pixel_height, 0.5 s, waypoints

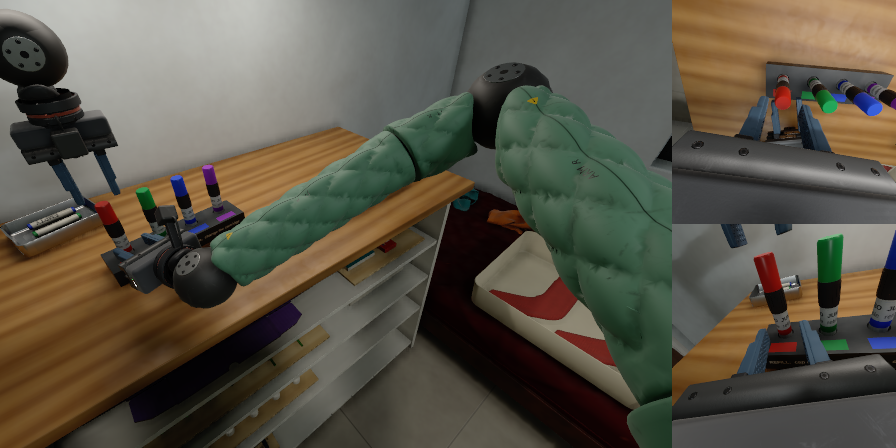R -362 371 431, -84 17 52, 53 0 85, 41. L -399 269 453, 0 100 0, 78 0 62, 40. Base. Camera 437, 0 59 80, 100 0 0

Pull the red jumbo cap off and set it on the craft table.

R121241057500499500500 L106211128500499500500 B500500501
